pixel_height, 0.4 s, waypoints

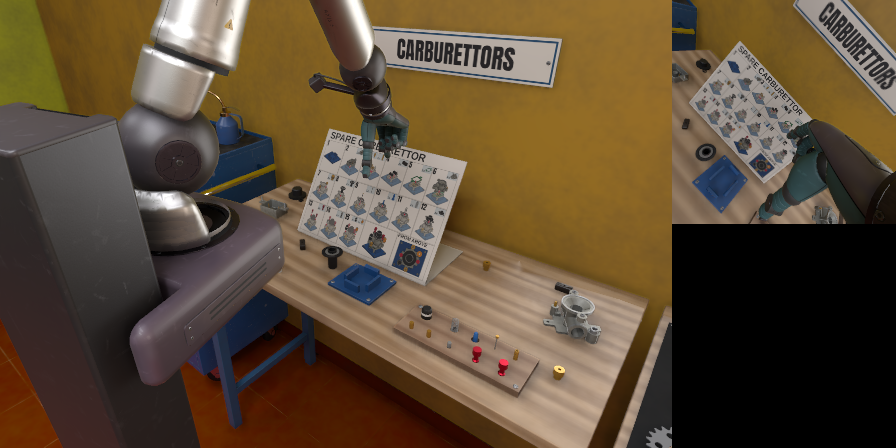R 78 346 881, 0 100 0, 45 0 90, 72, tips 15 -12 123, 15 106 124, 6 43 74, -10 40 66, -21 39 60. Base. Camera 657, -1 48 87, 100 2 0

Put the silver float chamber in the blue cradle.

R377161310500500500499t500500500i500500500m500500500r500500500l500500500 B588563409
